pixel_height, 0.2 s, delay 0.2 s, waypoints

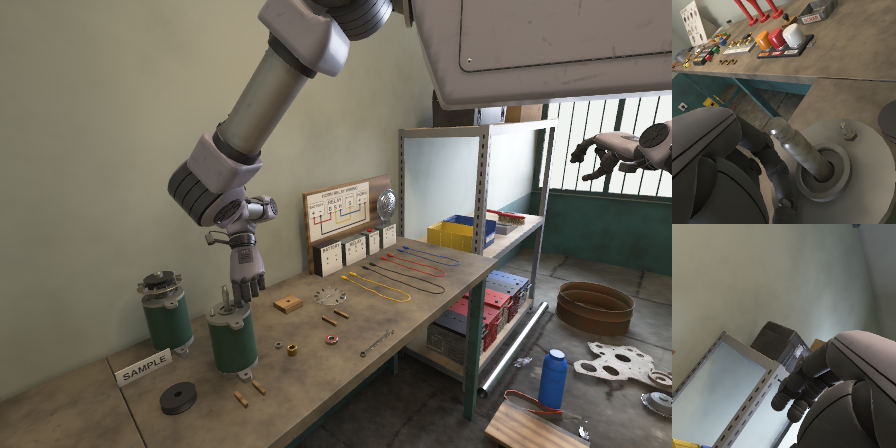R 593 128 793, -7 65 76, -6 -76 65, 36, tips 15 22 124, 23 73 126, 5 73 125, -11 40 66, -27 38 59. L -246 401 702, 1 100 0, -27 0 96, 0, tips 15 -36 108, 22 -55 109, 5 -44 68, -11 -41 61, -27 -38 55. Base. Camera 556, -2 29 96, 100 6 0

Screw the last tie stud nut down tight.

R581166429500500500501t500500500i500500500r500500499l500500499 L244303154500448501501t500502500i500499500m500500502r500500500l500500501 B500500500
